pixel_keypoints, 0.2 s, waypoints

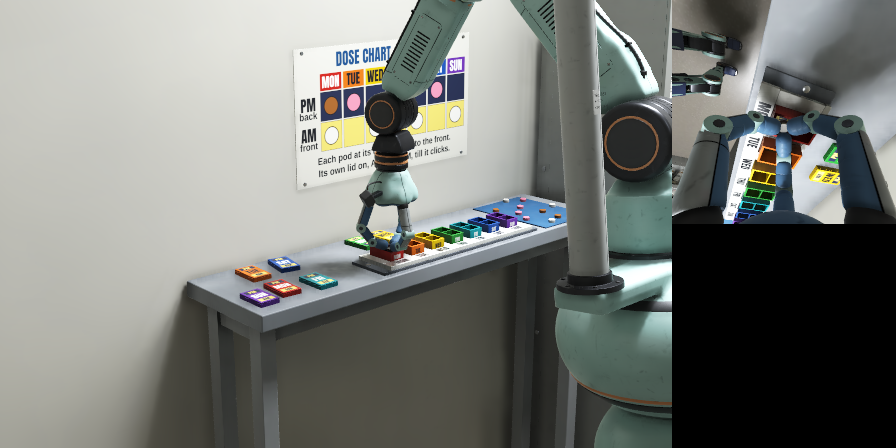R 99 45 1775, 1 96 28, -50 -24 83, 9, tips 0 -13 132, 11 6 132, -10 6 133. Base. Camera 1416, -2 -96 -28

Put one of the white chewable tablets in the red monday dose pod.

R554441501560541498547532503t500494500i506503500m494504500 B500501500
